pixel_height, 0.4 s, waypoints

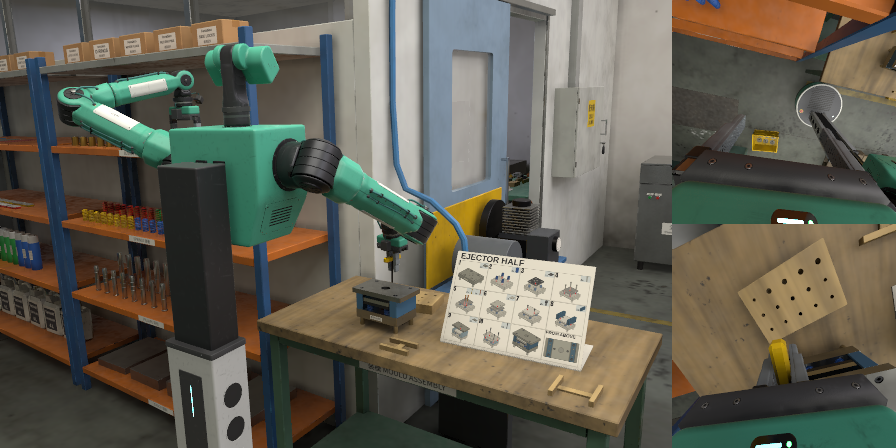R 188 617 2020, 4 100 5, 68 1 -73, 15. L -536 131 2059, 0 100 0, 82 0 -58, 110. Base. Camera 773, -1 22 98, 100 4 0

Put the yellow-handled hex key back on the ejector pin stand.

R389272125502466498485 L186140642500500500500 B500500500
